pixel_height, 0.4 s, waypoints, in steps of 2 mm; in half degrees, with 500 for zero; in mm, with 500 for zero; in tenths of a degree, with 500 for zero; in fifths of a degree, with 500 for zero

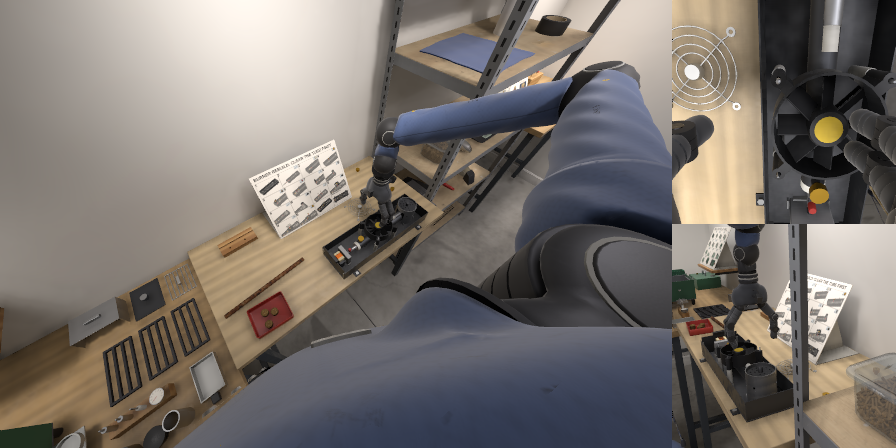R 160 751 589, 0 100 0, 56 0 -83, 116, tips 0 -72 177, 15 66 178, -15 66 178. Base. Head -24 55. Camera 1724, 0 82 57, 100 0 0

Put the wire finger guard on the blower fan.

R369205485500504500471t500513500i500481499m500481499 B500500500
